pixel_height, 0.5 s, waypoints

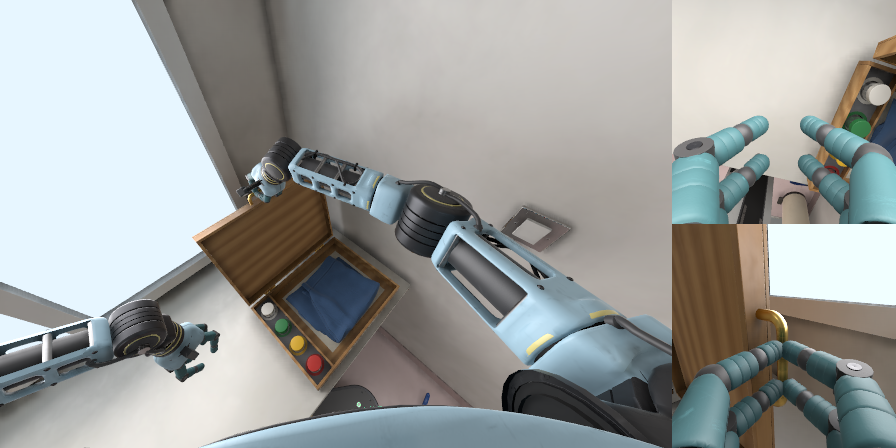R -216 432 496, -49 74 45, -55 -67 50, 0, tips 19 -7 130, 19 5 129, -19 5 130, -19 -7 129. L -325 614 107, 0 100 0, 46 0 89, 25, tips 19 21 131, 19 -20 131, -19 -20 131, -19 20 131. Base. Head -8 50. Camera 856, 0 77 64, 100 0 0

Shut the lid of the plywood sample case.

R260187422500500500520t500488502i500511501m500511501r500487502 L200352241500500500501t500501500i500500500m500501500r500500500 B500500500 E501500
